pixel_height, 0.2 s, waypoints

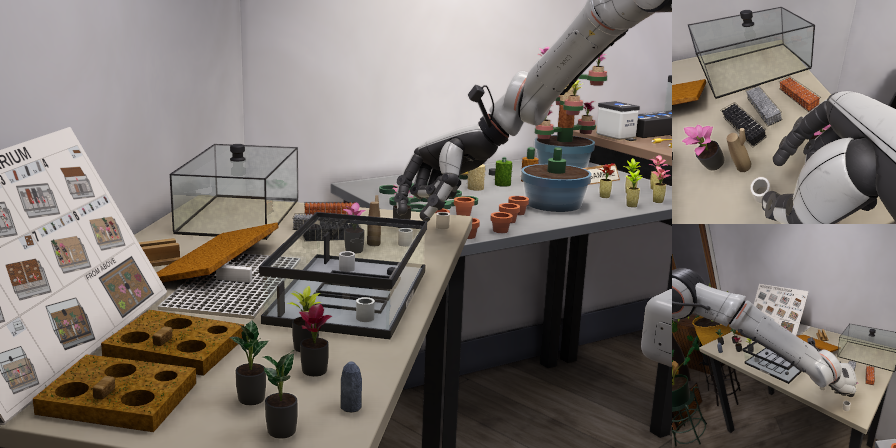R 155 464 1578, -41 82 -41, -60 9 79, 13, tips 22 40 176, 30 95 178, 8 52 100, -13 48 93, -28 48 86. Base. Camera 526, 0 30 95, 100 0 0

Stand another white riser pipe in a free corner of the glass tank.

R412219043t500500500i500500500m500500500r499500501l501500500 B500500500
